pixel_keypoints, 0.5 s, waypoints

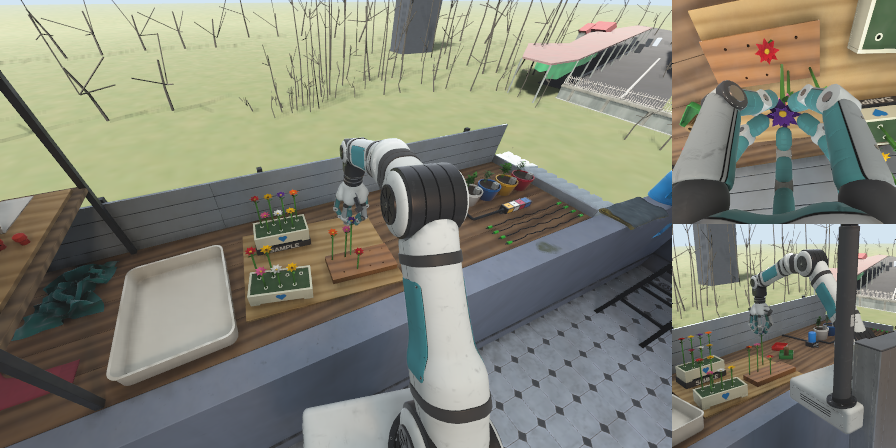R 53 -20 896, 0 74 67, -70 -48 54, 31, tips 0 -24 146, 19 -7 145, 14 18 146, -15 20 146, -23 -7 146. Base. Camera 865, 0 -74 -67

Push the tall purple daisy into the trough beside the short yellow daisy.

R477458449482506457476498451t500507497i495502498m492492495r505493496l509503496
